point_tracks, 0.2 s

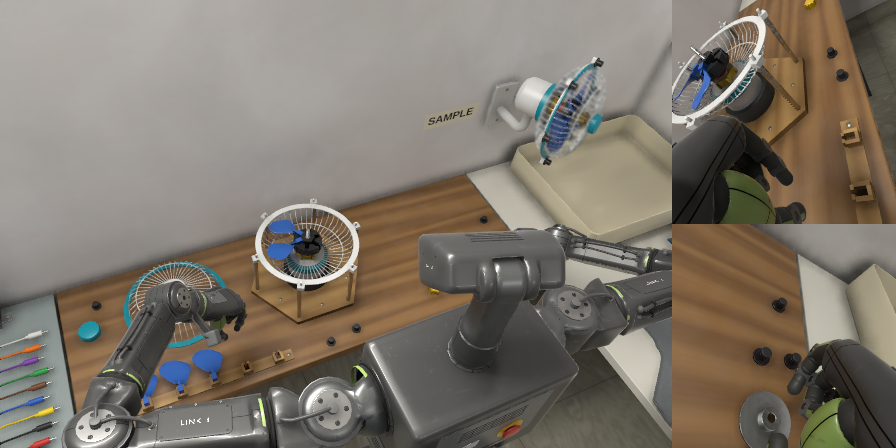R 456 93 1535, -6 65 76, -1 -76 65, 22, tips 16 21 107, 17 73 107, 6 44 74, -10 40 66, -22 39 60. L -221 224 1265, -3 67 74, -70 51 -49, 8, tips 15 -31 125, 16 -63 125, 6 -43 74, -10 -40 66, -22 -39 60. Base. Camera 1222, 6 -65 -76
0: (528.1, 228.9, 1.445)
1: (515.6, 266.0, 1.521)
2: (512.2, 252.8, 1.549)
3: (0.016, 0.021, 0.107)
4: (0.017, 0.073, 0.107)
5: (0.006, 0.044, 0.074)
6: (-0.010, 0.040, 0.066)
7: (-0.022, 0.039, 0.060)
10: (223.5, 296.7, 1.176)
11: (224.5, 333.8, 1.258)
12: (234.8, 325.9, 1.272)
13: (0.015, -0.031, 0.125)
14: (0.016, -0.063, 0.125)
15: (0.006, -0.043, 0.074)
16: (-0.010, -0.040, 0.066)
17: (-0.022, -0.039, 0.060)
base: (0.000, 0.000, 0.000)

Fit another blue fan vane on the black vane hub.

0: (528.0, 228.9, 1.445)
1: (515.6, 266.0, 1.522)
2: (512.1, 252.7, 1.550)
4: (0.016, 0.073, 0.108)
10: (211.2, 320.0, 1.172)
11: (211.7, 355.3, 1.254)
12: (223.8, 349.4, 1.265)
13: (0.015, -0.031, 0.124)
16: (-0.010, -0.040, 0.065)
17: (-0.021, -0.039, 0.060)
